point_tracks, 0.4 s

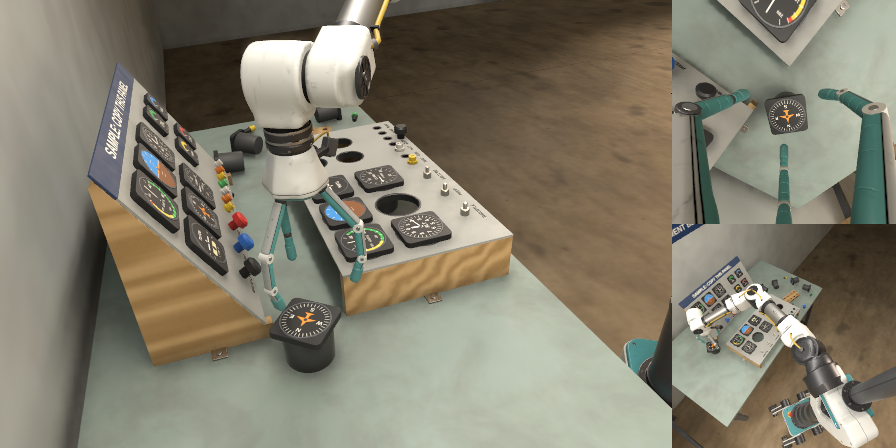R -39 75 762, 9 85 53, 44 44 -78, 117, tips 0 -65 199, 56 32 200, -56 32 200. Base. Camera 1392, -8 -85 -53
0: (297.7, 203.3, 0.699)
1: (290.1, 252.3, 0.815)
2: (328.3, 301.8, 0.709)
3: (0.000, -0.065, 0.199)
4: (0.056, 0.032, 0.200)
5: (-0.056, 0.032, 0.200)
base: (0.000, 0.000, 0.000)

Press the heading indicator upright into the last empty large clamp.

0: (290.5, 221.9, 0.690)
1: (286.9, 267.5, 0.808)
2: (316.2, 323.2, 0.698)
5: (-0.056, 0.033, 0.200)
